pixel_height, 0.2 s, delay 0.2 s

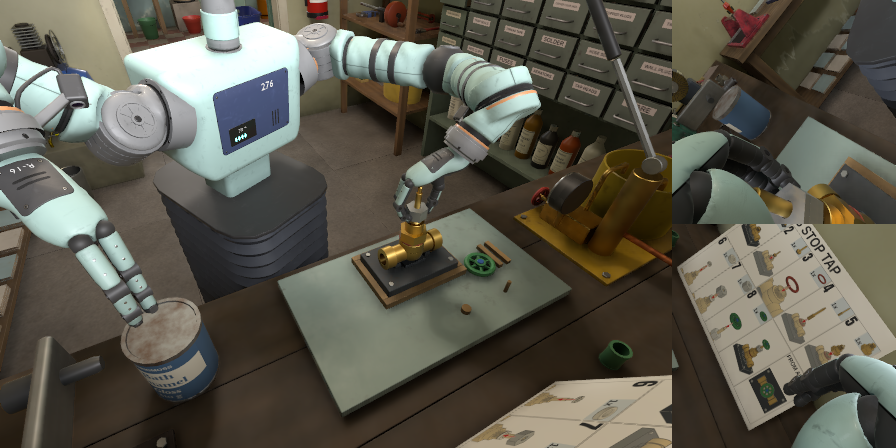R -200 238 206, 0 100 0, 77 0 -63, 81, tips 13 -10 103, 18 89 104, 3 90 105. L 126 371 457, -1 100 -1, 95 1 31, 25, tips 14 -21 104, 19 -59 105, 4 -58 105. Base. Camera 533, -1 66 75, 100 2 0

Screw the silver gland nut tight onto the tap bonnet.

R112276295 L415209162501522499485t498486497i499507498m501507498 B500500500
